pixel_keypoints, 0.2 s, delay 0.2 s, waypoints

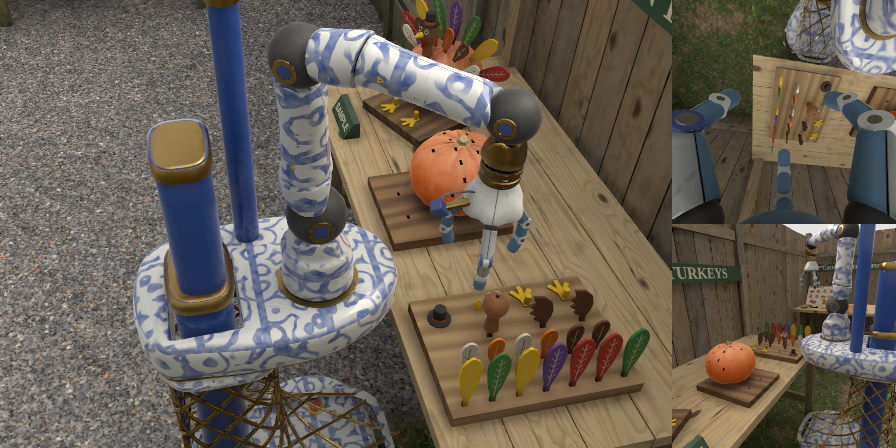R 225 44 1118, -4 74 67, 17 -66 73, 102, tips 0 -62 147, 50 29 147, -50 29 147. Base. Camera 1230, 0 -73 -68

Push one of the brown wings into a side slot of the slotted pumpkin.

R679454532654566543670515517t500513500i485491500m515491500 B500500500
